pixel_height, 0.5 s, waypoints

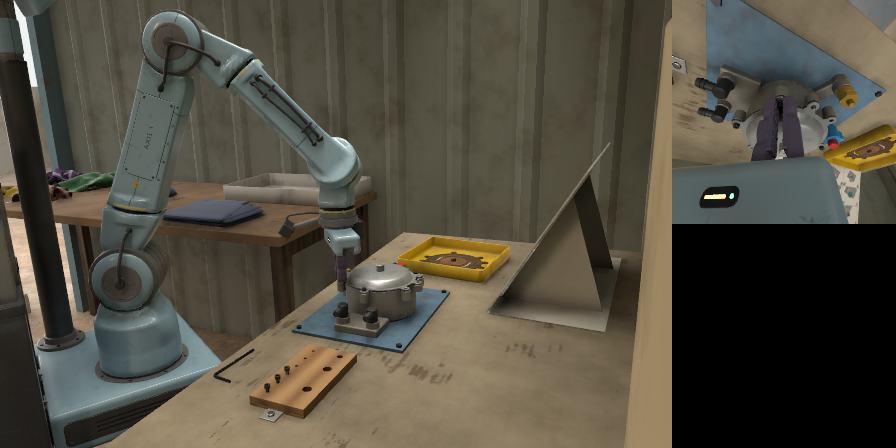R -6 322 926, 0 100 0, -21 0 98, 7. Base. Camera 405, -1 24 97, 100 4 0

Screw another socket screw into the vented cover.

R337271084500518500515 B500500500
